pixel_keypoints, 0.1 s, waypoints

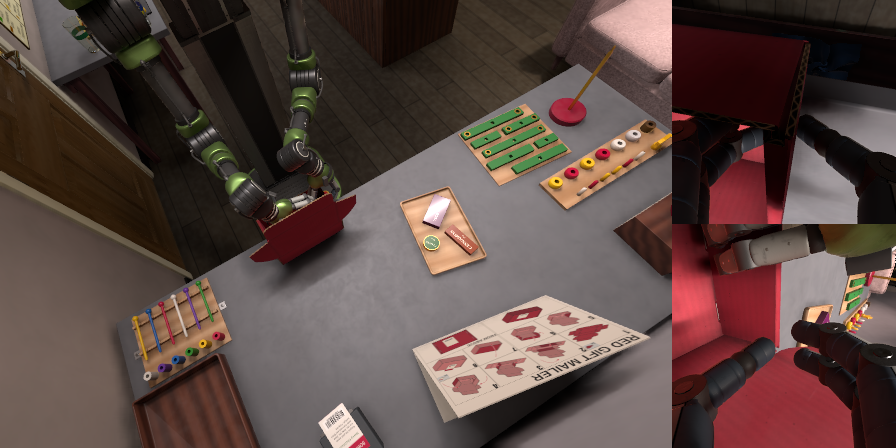R -69 -44 1029, 80 -12 58, 33 -72 -61, 12, tips 0 -15 145, 12 14 146, -12 14 147. L -36 -73 1144, 11 69 71, 88 -41 26, 18, tips 0 16 143, 12 -20 146, -12 -18 146. Base. Camera 1813, -11 -41 -91

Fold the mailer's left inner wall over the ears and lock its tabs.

R442482500476482500479470500t500500501i500500500m500500500 L484425500491466498486469502t500480491i500517494m500520492 B500500500
